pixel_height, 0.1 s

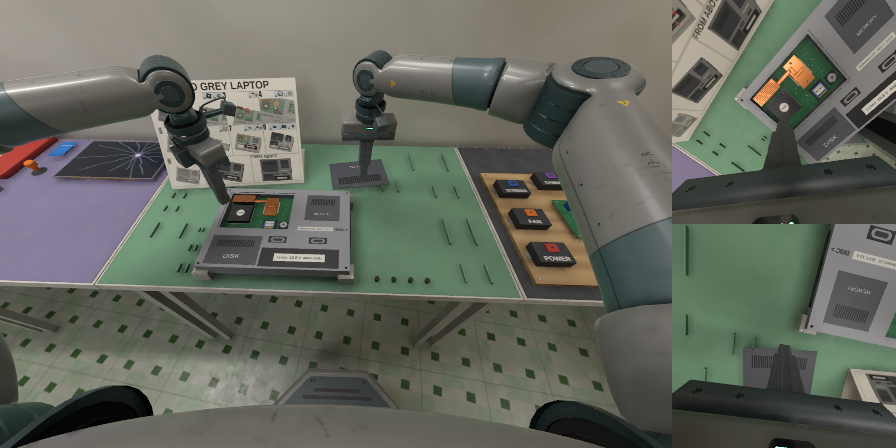R 79 462 557, 0 100 0, -100 0 -3, 0. L -277 431 423, 0 100 -2, 77 -1 -64, 0. Base. Camera 549, 0 78 62, 100 0 0

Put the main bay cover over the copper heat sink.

R378161088501496500501 L252184110501522499500 B500500500
